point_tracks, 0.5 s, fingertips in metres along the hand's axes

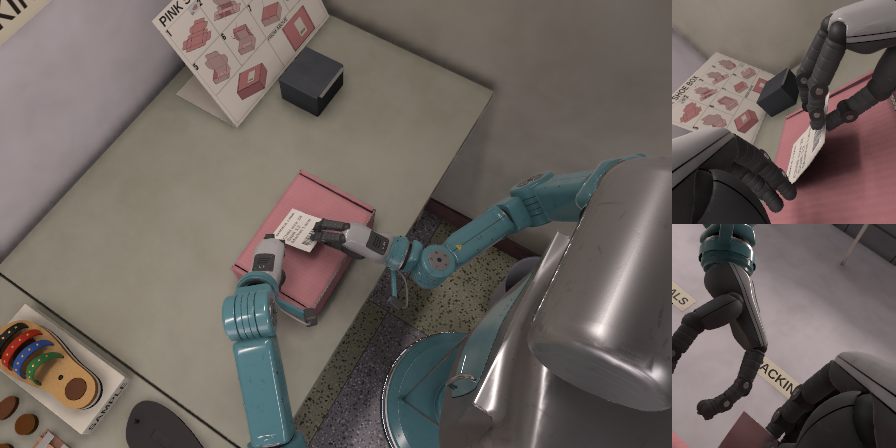R -33 24 944, -82 -9 56, -46 -49 -74, 0, tips 15 40 123, 21 53 124, 4 50 124. L -110 83 931, 1 27 96, 2 96 -27, 39, tips 15 -20 125, 21 -74 126, 4 -74 125. Base. Camera 1818, -1 -39 -92
0: (372.1, 242.8, 0.876)
1: (320.4, 238.1, 0.951)
2: (315.4, 233.1, 0.937)
3 thumb: (0.015, 0.040, 0.123)
4 index: (0.021, 0.053, 0.124)
5 middle: (0.004, 0.050, 0.124)
10: (268.1, 254.1, 0.815)
11: (276.8, 282.7, 0.923)
12: (277.0, 251.9, 0.939)
13 thumb: (0.015, -0.020, 0.125)
14 index: (0.021, -0.074, 0.126)
15 middle: (0.004, -0.074, 0.125)
base: (0.000, 0.000, 0.000)

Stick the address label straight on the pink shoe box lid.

0: (375.3, 249.8, 0.898)
1: (324.6, 244.7, 0.973)
2: (319.7, 240.0, 0.958)
3 thumb: (0.014, 0.043, 0.122)
4 index: (0.020, 0.051, 0.124)
5 middle: (0.004, 0.048, 0.123)
10: (284.5, 196.6, 0.859)
11: (290.9, 238.7, 0.956)
12: (291.4, 211.3, 0.981)
14 index: (0.021, -0.073, 0.125)
